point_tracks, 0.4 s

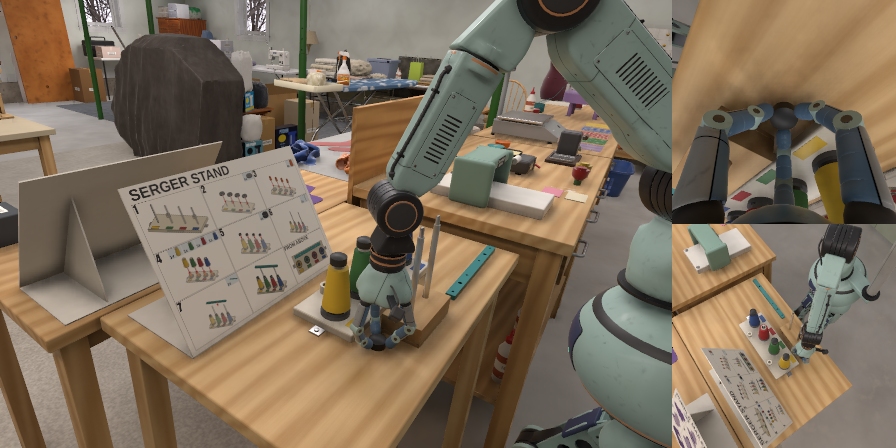R 75 202 753, -6 91 41, -91 -22 36, 28, tips 0 -22 146, 19 11 145, -19 11 145. Camera 505, 5 -91 -41
0: (384.2, 278.7, 0.704)
1: (389.8, 340.4, 0.744)
2: (364.6, 331.9, 0.762)
3: (0.000, -0.022, 0.146)
4: (0.019, 0.011, 0.145)
5: (-0.019, 0.011, 0.145)

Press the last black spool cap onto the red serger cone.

0: (384.3, 277.1, 0.703)
1: (385.4, 337.4, 0.747)
2: (369.1, 332.0, 0.758)
3: (0.000, -0.003, 0.136)
4: (-0.006, -0.003, 0.131)
5: (0.005, -0.003, 0.131)
